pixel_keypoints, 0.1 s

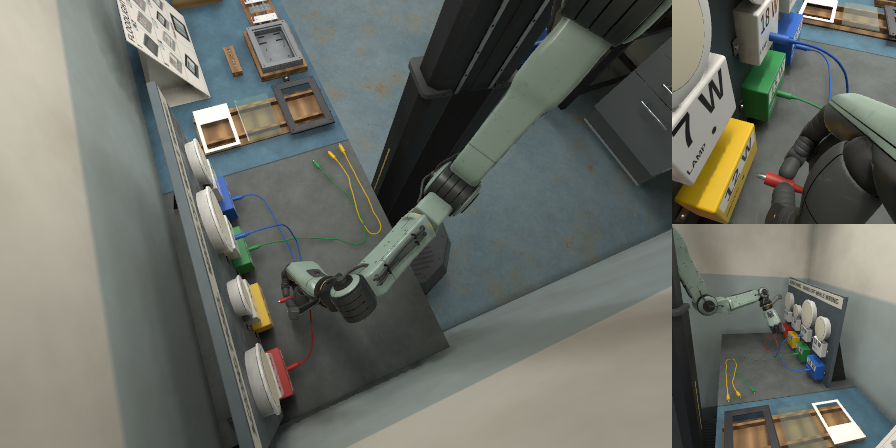R -120 186 824, -41 63 66, -33 -78 54, 0, tips 22 42 129, 25 66 131, 8 55 76, -13 51 67. Base. Camera 946, 7 -37 -92

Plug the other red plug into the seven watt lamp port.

R457558469443610463441600465t503518490i504483489m500500500r500500500 B500500500
